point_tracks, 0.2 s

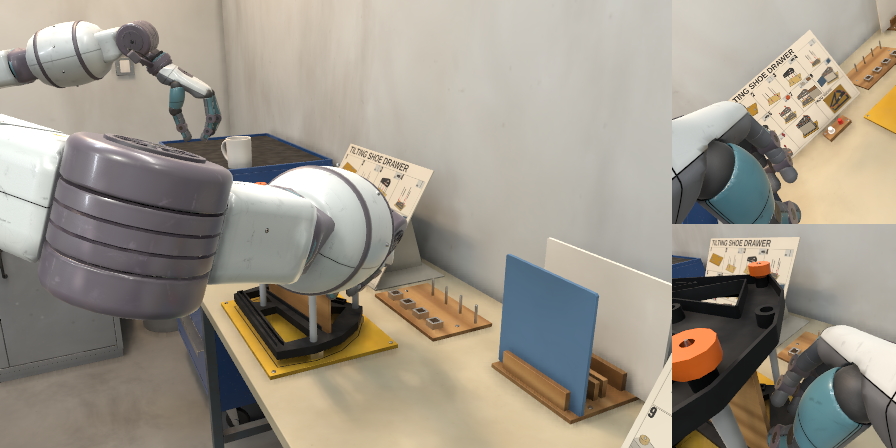R 11 111 1048, -44 67 60, 65 -23 73, 20, tips 21 38 153, 34 78 154, 9 78 154. L -343 -222 1445, 1 96 30, -99 6 -16, 20, tips 21 -38 153, 34 -78 155, 9 -78 154. Base. Camera 547, -1 -95 -30
0: (373.1, 241.6, 0.976)
1: (333.6, 288.9, 1.034)
2: (348.0, 282.0, 1.063)
3: (0.021, 0.038, 0.153)
4: (0.034, 0.078, 0.154)
5: (0.009, 0.078, 0.154)
10: (190.7, 82.1, 1.409)
11: (186.5, 132.6, 1.441)
12: (203.3, 132.0, 1.448)
13: (0.021, -0.038, 0.153)
14: (0.034, -0.078, 0.155)
15: (0.009, -0.078, 0.154)
base: (0.000, 0.000, 0.000)

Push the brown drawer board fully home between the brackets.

0: (368.8, 238.6, 0.987)
1: (330.1, 285.6, 1.044)
2: (344.4, 278.8, 1.073)
3: (0.022, 0.038, 0.153)
10: (190.7, 81.6, 1.409)
11: (186.5, 132.2, 1.441)
12: (203.4, 131.5, 1.447)
13: (0.021, -0.038, 0.154)
15: (0.009, -0.079, 0.154)
